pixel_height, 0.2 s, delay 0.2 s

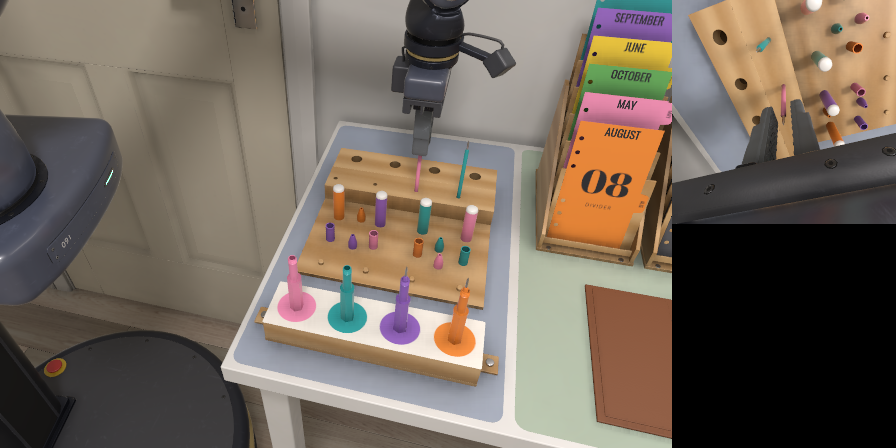R 111 422 613, 0 100 0, -26 0 -96, 17. Base. Camera 537, -1 69 73, 100 2 0

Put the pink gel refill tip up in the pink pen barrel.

R421140115500500500490 B500500500
